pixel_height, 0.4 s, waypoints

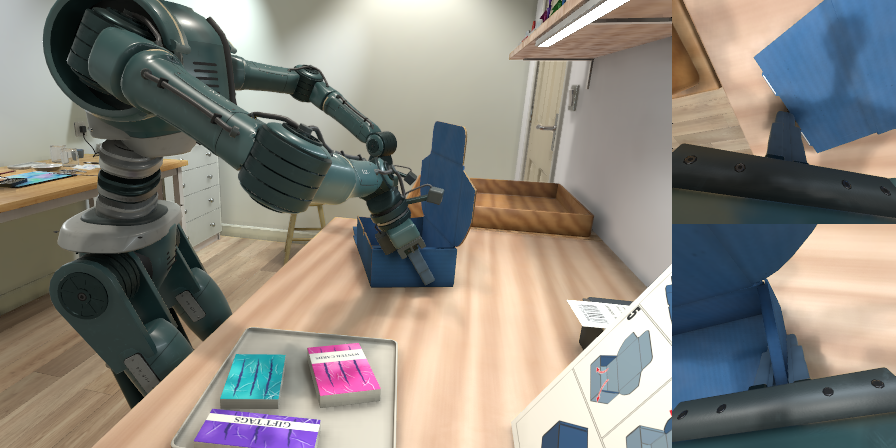R 172 321 782, 52 86 3, 6 0 -100, 10. L 118 332 1174, 0 100 7, -66 5 -75, 0. Base. Camera 345, 1 28 96, 100 -2 0

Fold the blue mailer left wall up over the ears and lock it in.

R424285002499501498499 L379212043485501500501 B500500500
